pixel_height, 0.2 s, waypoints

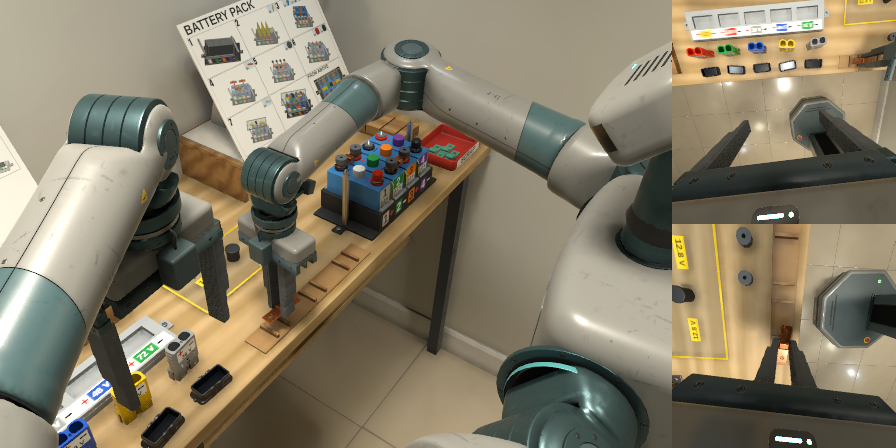R -90 748 731, 0 100 0, 76 0 -66, 19. L -170 511 430, 0 100 0, 53 0 85, 128. Base. Camera 803, 0 62 79, 100 0 0

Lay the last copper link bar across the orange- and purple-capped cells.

R278273122501499500481 L175349291500500500500 B500500500
